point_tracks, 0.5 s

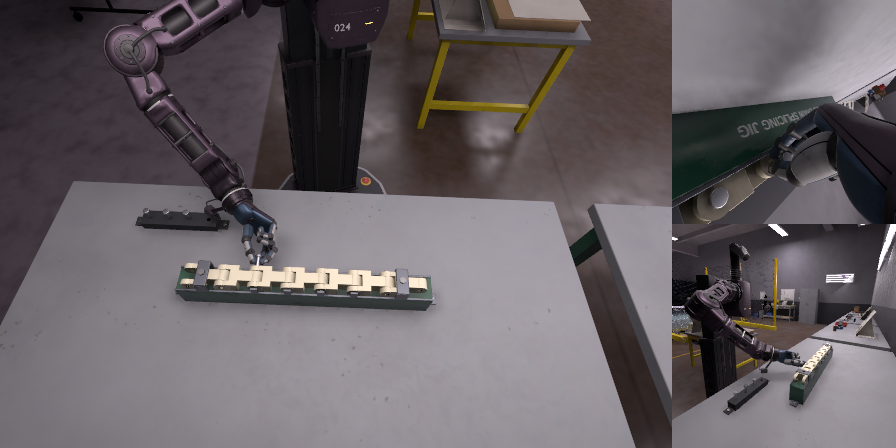R -157 71 730, 6 84 -54, 85 24 47, 1, tips 13 32 104, 20 44 105, 5 47 106, -8 34 51, -18 34 47. Base. Camera 739, 3 -52 -86
0: (259.0, 209.4, 0.795)
1: (251.1, 257.6, 0.725)
2: (261.1, 259.6, 0.735)
3: (0.013, 0.032, 0.104)
4: (0.020, 0.044, 0.105)
5: (0.005, 0.047, 0.106)
6: (-0.008, 0.034, 0.051)
7: (-0.018, 0.034, 0.047)
base: (0.000, 0.000, 0.000)

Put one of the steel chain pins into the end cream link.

0: (259.5, 207.8, 0.796)
1: (245.7, 254.5, 0.720)
2: (267.3, 258.9, 0.742)
3: (0.012, 0.021, 0.104)
4: (0.020, 0.058, 0.105)
5: (0.005, 0.059, 0.105)
6: (-0.008, 0.034, 0.053)
7: (-0.018, 0.034, 0.048)
